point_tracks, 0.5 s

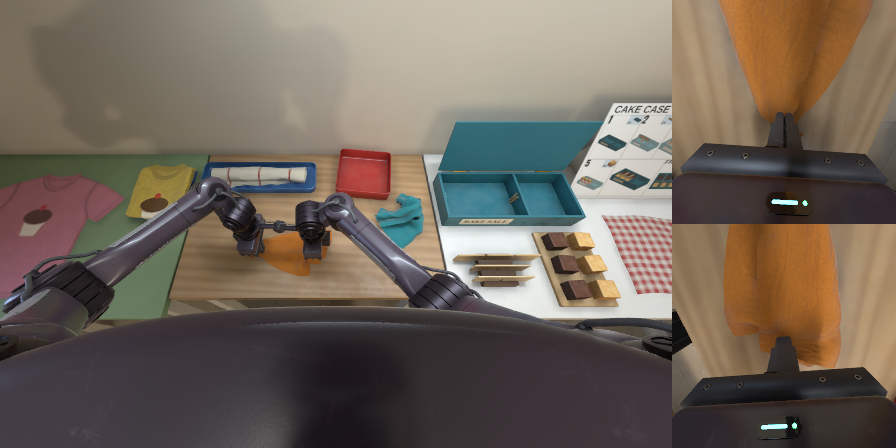R -61 83 794, 0 47 88, 2 -88 47, 0. L -232 74 800, 0 47 88, -7 88 -47, 2. Base. Head 0 62. Camera 756, 0 -47 -88
0: (311.9, 233.3, 0.688)
1: (314.9, 253.3, 0.790)
2: (315.2, 247.2, 0.799)
10: (248.1, 229.8, 0.694)
11: (258.9, 250.4, 0.795)
12: (260.3, 243.9, 0.805)
base: (0.000, 0.000, 0.000)
head: (0.000, 1.082)

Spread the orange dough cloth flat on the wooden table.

0: (310.7, 230.7, 0.675)
1: (314.0, 252.2, 0.775)
2: (314.4, 244.7, 0.787)
10: (246.6, 227.0, 0.681)
11: (257.7, 248.3, 0.782)
12: (259.2, 241.7, 0.792)
head: (-0.001, 1.081)
